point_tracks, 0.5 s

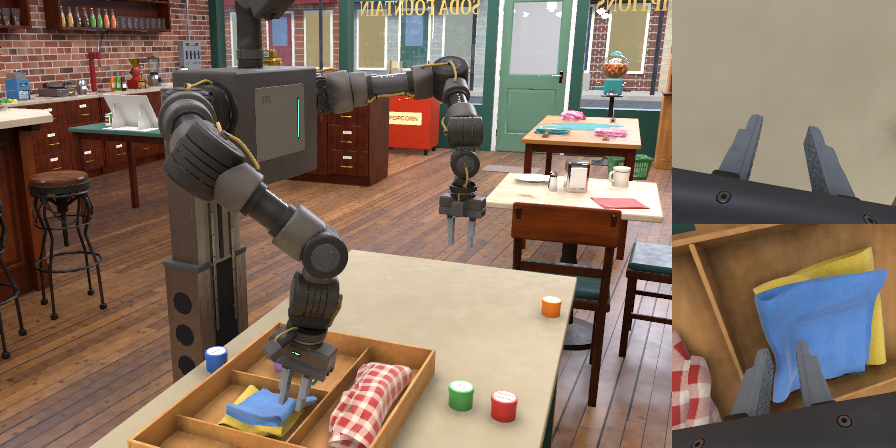R -77 308 1168, -20 92 34, -90 -30 31, 23. L 325 46 1737, 0 96 27, 88 13 -45, 40. Base. Camera 657, 0 -96 -26
0: (303.5, 339.9, 1.128)
1: (302.0, 403.5, 1.162)
2: (280.6, 394.1, 1.175)
10: (461.9, 195.7, 1.705)
11: (470.7, 242.1, 1.724)
12: (448.5, 239.0, 1.751)
base: (0.000, 0.000, 0.000)

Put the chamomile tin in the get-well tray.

0: (307.5, 337.8, 1.125)
1: (307.4, 402.4, 1.158)
2: (282.9, 391.7, 1.173)
10: (461.9, 195.7, 1.705)
11: (470.6, 242.1, 1.724)
12: (448.5, 238.9, 1.751)
